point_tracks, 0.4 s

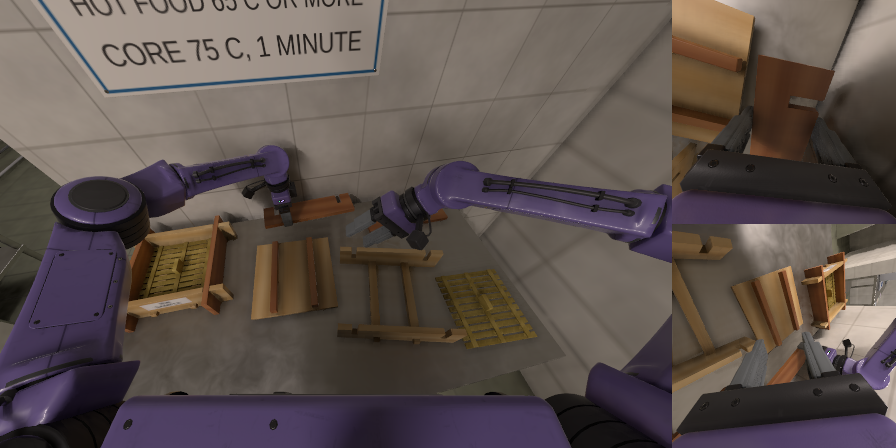R 54 25 508, -71 44 55, -71 -43 -56, 50. L -165 -38 746, 0 60 80, -27 -77 57, 80. Base. Head 0 52. Camera 1494, 0 -62 -78
0: (405.6, 209.0, 0.442)
1: (368.5, 240.2, 0.527)
2: (348.6, 227.6, 0.488)
10: (278.0, 185.2, 0.650)
11: (283.4, 200.9, 0.775)
12: (287.5, 223.1, 0.717)
base: (0.000, 0.000, 0.000)
head: (0.001, 0.902)

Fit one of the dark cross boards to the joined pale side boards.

0: (404.9, 207.5, 0.444)
1: (368.1, 238.8, 0.530)
2: (348.2, 226.2, 0.491)
10: (281.1, 190.3, 0.610)
11: (286.4, 212.5, 0.725)
12: (297.0, 229.7, 0.669)
